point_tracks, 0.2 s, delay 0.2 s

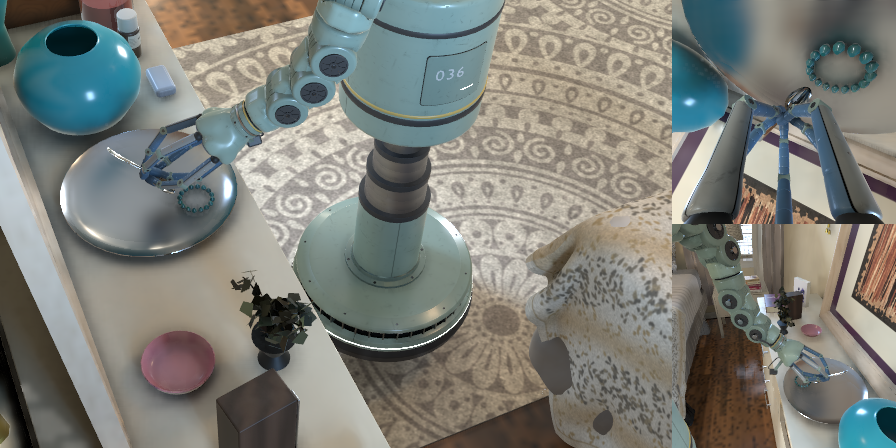R -313 -83 1672, -82 40 40, -18 49 -85, 1, tips 0 -5 191, -8 3 180, 3 5 190, -5 7 193, -8 -3 193. Camera 1275, 6 -66 -75
0: (204.1, 142.5, 1.623)
1: (151.4, 170.8, 1.680)
2: (147.3, 176.2, 1.663)
3: (0.000, -0.005, 0.191)
4: (-0.008, 0.003, 0.180)
5: (0.003, 0.005, 0.190)
6: (-0.005, 0.007, 0.193)
7: (-0.008, -0.003, 0.193)

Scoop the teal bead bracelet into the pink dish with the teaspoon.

0: (204.8, 147.4, 1.633)
1: (152.0, 175.8, 1.689)
2: (148.1, 181.1, 1.672)
3: (0.000, -0.001, 0.189)
4: (0.008, -0.003, 0.189)
5: (0.000, 0.000, 0.188)
6: (0.005, -0.007, 0.185)
7: (0.008, 0.003, 0.186)
